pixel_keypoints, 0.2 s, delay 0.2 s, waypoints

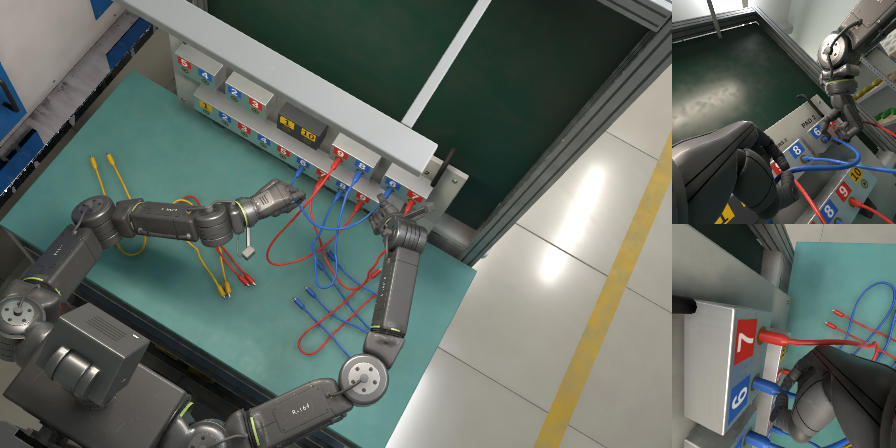R 97 -57 1598, -40 -74 54, 17 52 84, 0, tips 15 32 89, 16 45 91, 5 38 53, -8 37 46, -18 35 42. L -78 -49 1532, 55 -3 83, -67 58 47, 0, tips 15 -30 91, 16 -43 93, 6 -38 53, -9 -36 47, -18 -35 42. Base. Camera 1710, 13 -37 -92

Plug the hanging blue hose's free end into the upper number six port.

R566521500541454495543467505t499484501i498518500m500498508r500498506l500498505 L428466500457473503469457497t499515500i498479499m499501509r500502508l500501505 B500500500
